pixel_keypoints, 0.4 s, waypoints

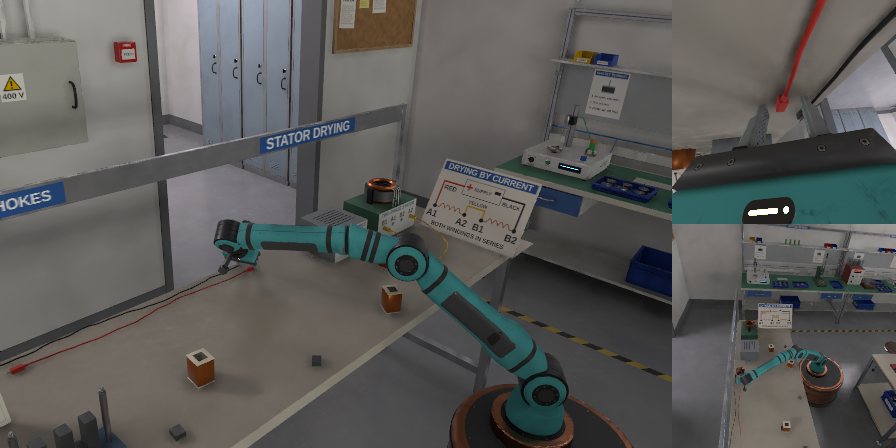R -295 143 1935, 15 48 86, -94 -18 27, 45. Base. Camera 949, 6 -91 -40

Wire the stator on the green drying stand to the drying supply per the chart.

R403538500421564501406558499 B500500500
